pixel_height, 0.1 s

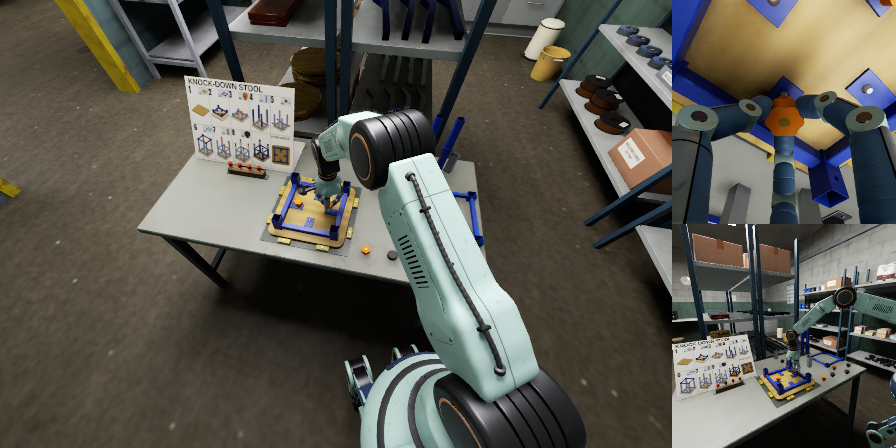R -27 717 555, -1 100 -1, 6 1 100, 21, tips 0 -18 145, 16 9 145, -16 9 146. Base. Camera 783, 0 84 55, 100 0 0

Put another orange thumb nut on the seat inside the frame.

R328205056500500500496t500527484i467481474m533480473 B500500500
